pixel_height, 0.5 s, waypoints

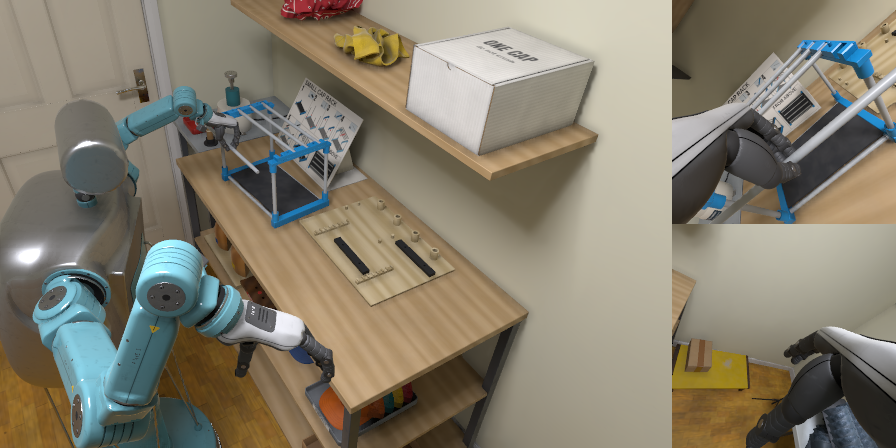R -51 609 443, 9 100 0, 100 -9 -1, 96, tips 15 -12 123, 21 106 124, 4 106 125. L -311 867 1490, 8 99 7, -79 11 -60, 6, tips 15 -36 124, 21 -56 126, 4 -57 125. Base. Camera 1122, 2 62 78, 100 -4 0

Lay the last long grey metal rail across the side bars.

R282368512500499500500 L246126300500500500494t502482494i499513495m500506497 B499500500
